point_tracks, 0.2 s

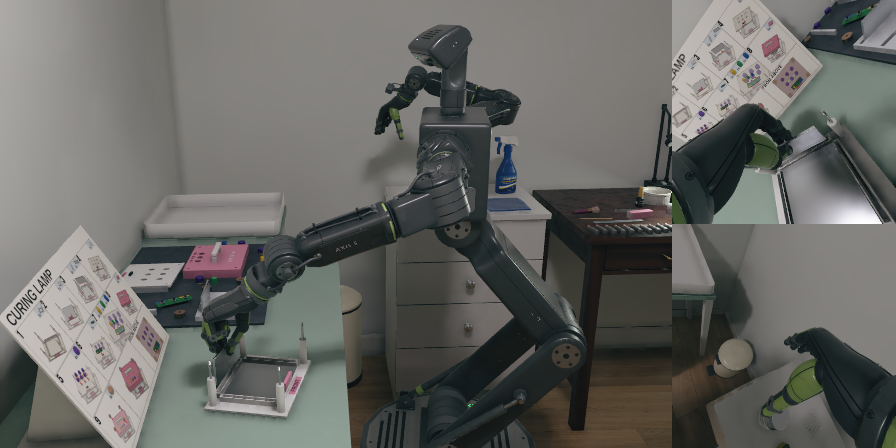R 183 -311 2228, 0 95 32, -63 -25 73, 96, tips 15 -12 123, 21 106 124, 4 106 125, -13 107 122, -28 104 102. L -203 231 1198, -7 96 28, 98 12 -15, 0, tips 14 -41 123, 24 -52 126, 6 -53 125, -10 -43 56, -22 -42 51. Base. Camera 661, -2 -95 -31
0: (389.1, 97.7, 2.189)
1: (400.1, 135.4, 2.185)
2: (376.8, 130.4, 2.270)
3: (0.015, -0.012, 0.123)
4: (0.021, 0.106, 0.124)
5: (0.004, 0.106, 0.125)
6: (-0.013, 0.107, 0.122)
7: (-0.028, 0.104, 0.102)
10: (226.9, 287.3, 1.164)
11: (230.6, 348.3, 1.196)
12: (220.3, 346.7, 1.199)
13: (0.014, -0.041, 0.123)
14: (0.024, -0.052, 0.126)
15: (0.006, -0.053, 0.125)
16: (-0.010, -0.043, 0.056)
17: (-0.022, -0.042, 0.051)
base: (0.000, 0.000, 0.000)

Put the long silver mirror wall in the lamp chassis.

0: (389.0, 97.7, 2.189)
1: (400.1, 135.3, 2.185)
2: (376.7, 130.4, 2.270)
10: (226.9, 287.3, 1.164)
11: (230.6, 348.3, 1.196)
12: (220.3, 346.8, 1.199)
13: (0.024, -0.091, 0.085)
14: (0.015, -0.021, 0.107)
15: (0.004, -0.028, 0.107)
16: (-0.011, -0.043, 0.056)
17: (-0.022, -0.041, 0.051)
